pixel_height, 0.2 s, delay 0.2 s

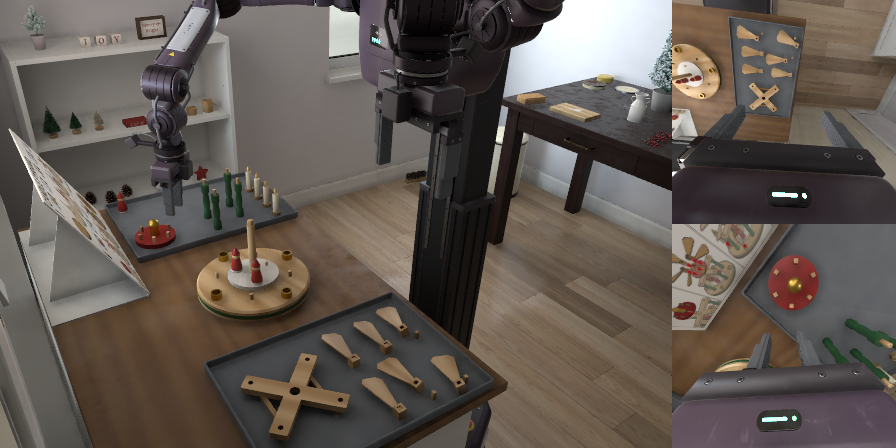R -359 631 1168, -5 100 1, 14 0 99, 36. L 105 314 688, 0 100 0, 56 0 -83, 110. Base. Camera 747, 1 50 87, 100 -2 0

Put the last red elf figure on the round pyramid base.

R149192112503497521500 L411169434500500500500 B500500500
